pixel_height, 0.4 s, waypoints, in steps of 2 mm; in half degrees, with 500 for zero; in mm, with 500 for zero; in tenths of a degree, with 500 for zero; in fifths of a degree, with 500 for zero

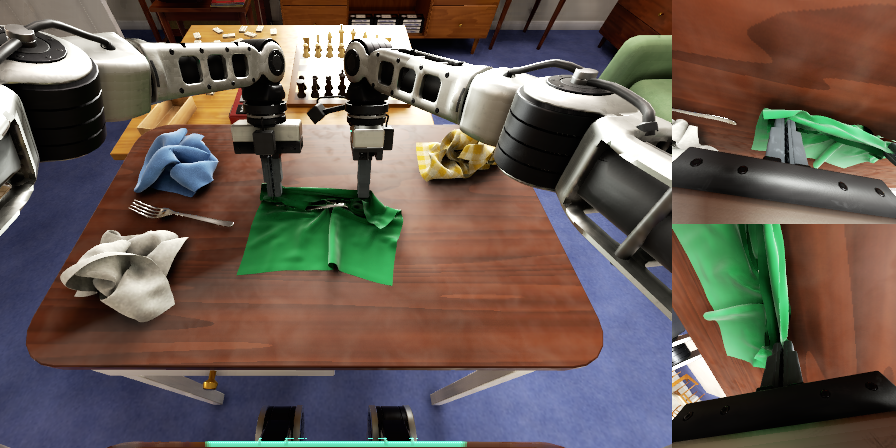R 50 423 380, 0 91 -42, 0 42 91, 2. L -114 425 385, 1 91 -42, 100 -1 0, 2. Base. Head 0 54. Camera 1259, 0 81 58, 100 0 0

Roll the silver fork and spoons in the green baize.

R362189418500500500502 L274187413500500500502 B500500500 E501501
